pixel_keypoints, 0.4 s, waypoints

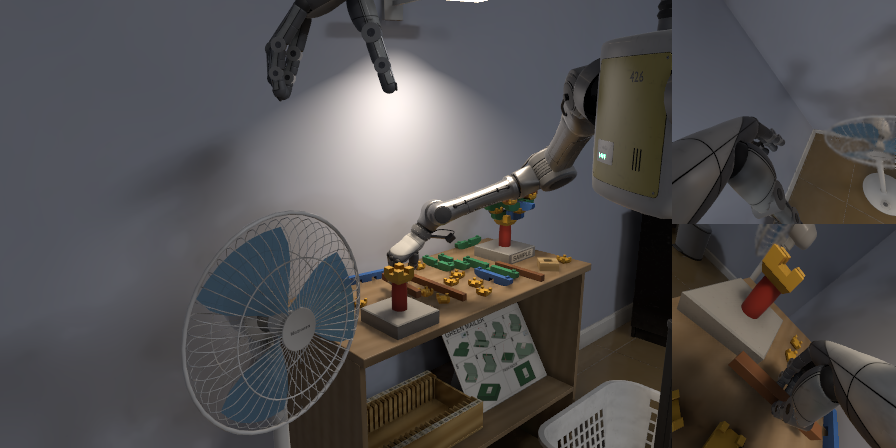R 196 175 1565, -6 90 43, -87 16 -47, 13, tips 16 37 134, 25 65 135, 6 65 135, -11 46 60. L 0 -162 604, 5 97 25, 100 -4 -3, 104, tips 9 10 133, 25 -112 135, 6 -113 135, -11 -113 131. Base. Camera 629, -5 -97 -26

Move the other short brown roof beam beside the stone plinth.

R569543505567594503562597506t500521493i498489496m499489495r500499501 L494132500552287500446295500 B500500500
